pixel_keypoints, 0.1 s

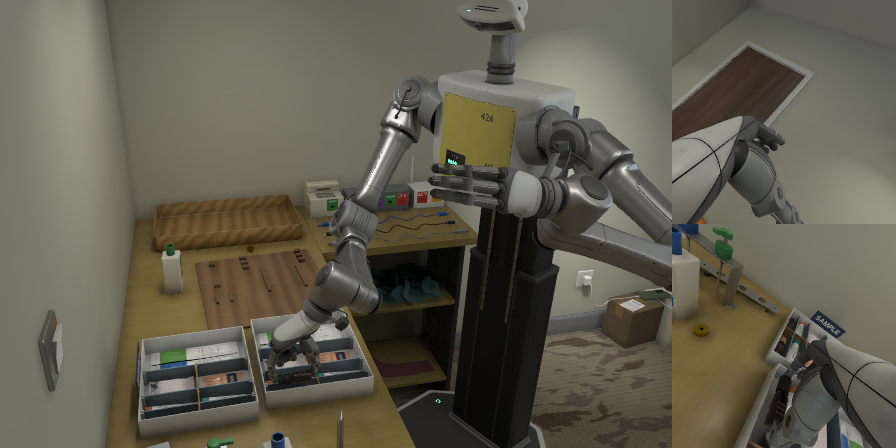R -91 329 1336, 6 90 43, -98 13 -14, 47, tips 12 8 134, 17 94 135, 7 48 70, -11 46 62. L 170 -74 941, -94 -13 30, 31 -4 95, 104, tips 9 10 133, 25 -112 135, 7 -113 135, -11 -113 131. Base. Camera 930, 1 -91 -41

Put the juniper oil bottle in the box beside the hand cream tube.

R451664505468727503445733505t500508500i500493500m500500500r500500500 L688440500613429500602425500 B500500500
